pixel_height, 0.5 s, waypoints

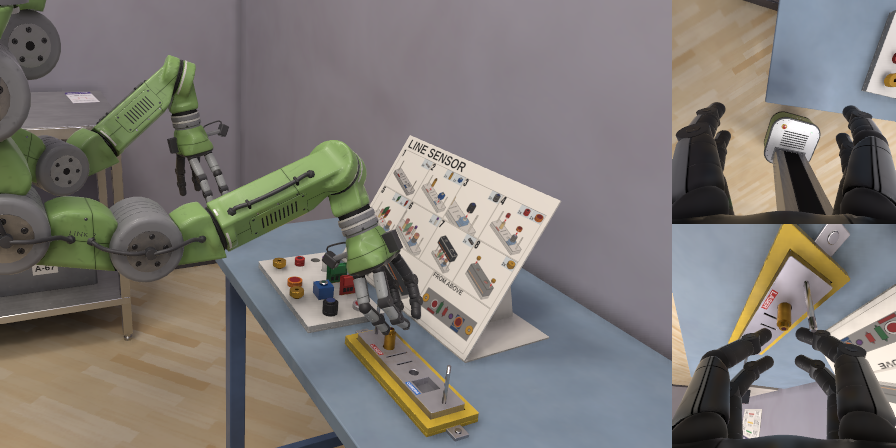R 131 514 890, 45 85 -29, 50 3 87, 26, tips 19 -21 146, 18 21 147, -18 21 147, -18 -21 146. L -261 492 1346, 21 98 -3, 57 -15 -81, 126, tips 18 74 147, 18 -74 147, -18 -74 147, -18 74 147. Base. Camera 598, 2 38 93, 100 -6 0

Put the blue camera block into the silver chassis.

R398295120484465519520t500490500i500510500m500510500r500490500 L202192106 B500500500
